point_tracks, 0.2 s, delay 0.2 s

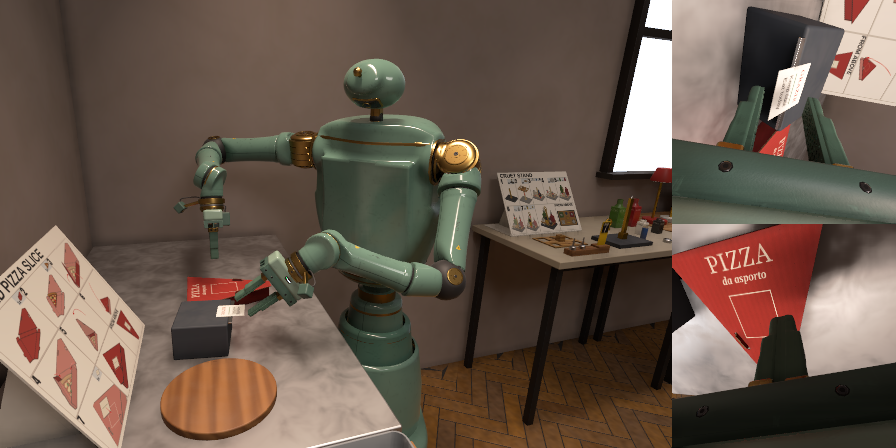R -331 83 1111, 5 100 2, -32 -1 95, 0. L -194 172 890, -83 56 1, -53 -78 -33, 36. Base. Camera 506, 3 -96 -27
0: (211.2, 209.5, 1.109)
1: (213.7, 253.8, 1.102)
2: (213.4, 253.2, 1.121)
10: (291.4, 271.1, 0.890)
11: (238.1, 292.6, 0.881)
12: (253.7, 311.2, 0.900)
base: (0.000, 0.000, 0.000)

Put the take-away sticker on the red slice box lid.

0: (211.1, 209.5, 1.109)
1: (213.6, 253.8, 1.102)
2: (213.4, 253.2, 1.121)
10: (287.0, 273.1, 0.890)
11: (233.6, 294.6, 0.881)
12: (249.3, 313.1, 0.900)
